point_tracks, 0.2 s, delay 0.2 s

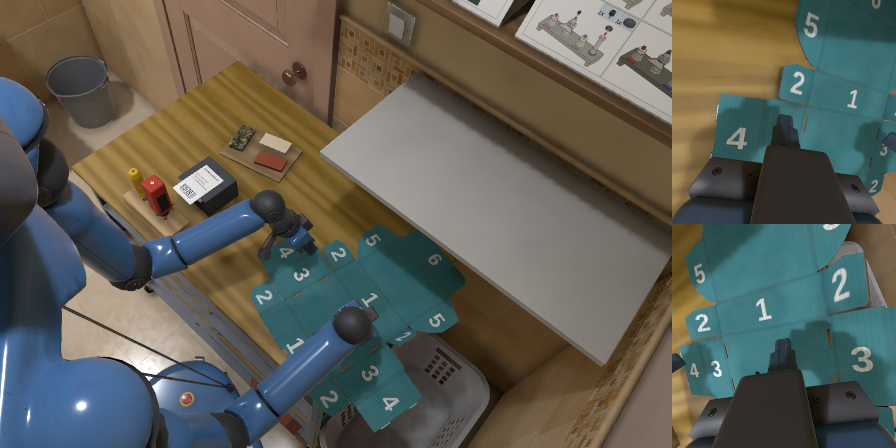R 62 231 1244, 13 14 98, 52 83 -19, 0. L -65 63 1338, 38 46 80, 56 57 -60, 0. Base. Camera 1241, 7 -52 -85
0: (355.9, 321.8, 1.126)
1: (358.4, 315.6, 1.246)
2: (362.9, 322.9, 1.242)
10: (288.5, 226.5, 1.242)
11: (311.8, 249.9, 1.332)
12: (307.6, 245.3, 1.344)
base: (0.000, 0.000, 0.000)

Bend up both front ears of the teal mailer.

0: (343.3, 358.8, 1.085)
1: (347.8, 355.5, 1.203)
2: (352.7, 363.1, 1.196)
10: (252.1, 224.0, 1.242)
11: (273.3, 246.3, 1.340)
12: (269.3, 241.0, 1.350)
